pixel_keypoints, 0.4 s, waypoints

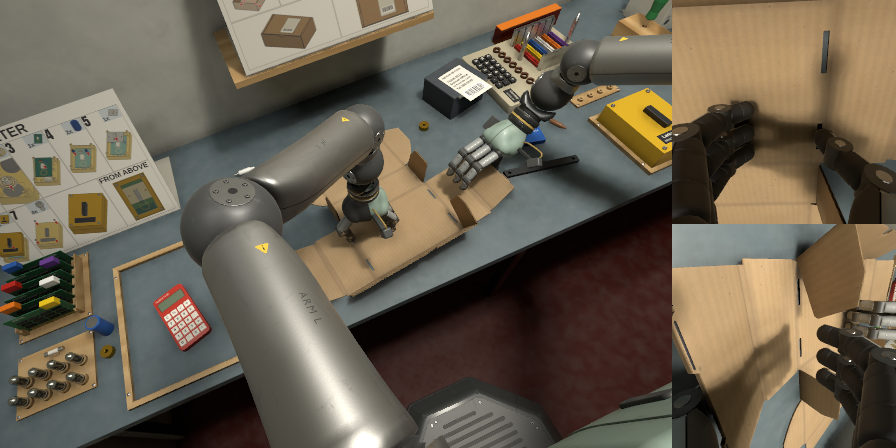R 297 -103 867, -55 68 49, -69 -3 -73, 59, tips 0 -39 145, 23 38 147, 0 38 147, -23 38 147. L 68 13 853, 11 51 86, -92 38 -11, 55, tips 0 37 145, 23 -35 146, 0 -35 146, -23 -35 146. Base. Camera 763, -11 -51 -85

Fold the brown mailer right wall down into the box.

R671360479637429484620419468t500490501i500505500m500505500r500505500 L528468512515522509543505510t500500500i500498501m500500501r500497501 B500500500
